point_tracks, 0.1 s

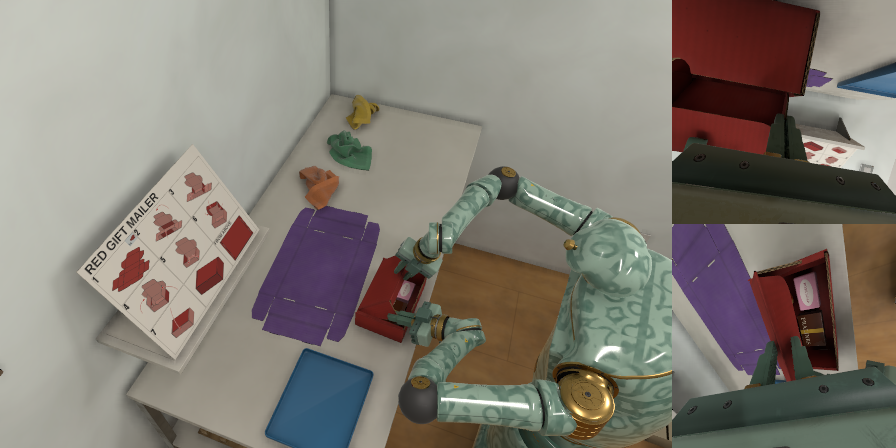R 187 136 1399, -34 49 80, 82 57 0, 21. L 157 252 1369, -85 -13 52, -47 63 -62, 2. Base. Camera 1296, 0 -67 -74
0: (422.3, 252.7, 1.303)
1: (395.7, 267.4, 1.399)
2: (407.6, 275.7, 1.399)
10: (433.7, 324.9, 1.308)
11: (390.6, 317.8, 1.363)
12: (393.9, 311.7, 1.376)
base: (0.000, 0.000, 0.000)

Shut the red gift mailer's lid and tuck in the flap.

0: (421.6, 256.5, 1.317)
1: (392.3, 267.9, 1.411)
2: (402.3, 276.0, 1.415)
10: (434.0, 325.1, 1.306)
11: (391.2, 317.4, 1.363)
12: (394.2, 311.9, 1.375)
